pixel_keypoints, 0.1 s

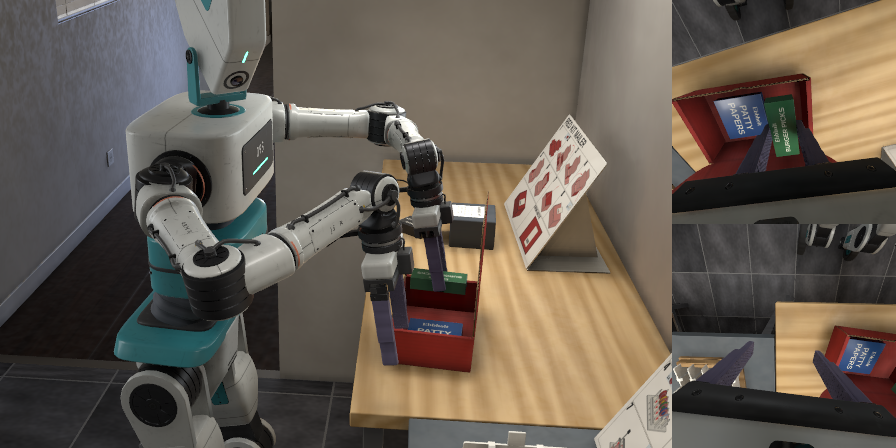R 99 190 1369, 15 93 34, 22 -37 90, 110. L 209 110 1659, 19 92 34, 21 -38 90, 43. Base. Camera 830, 1 -92 -38

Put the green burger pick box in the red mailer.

R549571500 L593530511604602507601620513
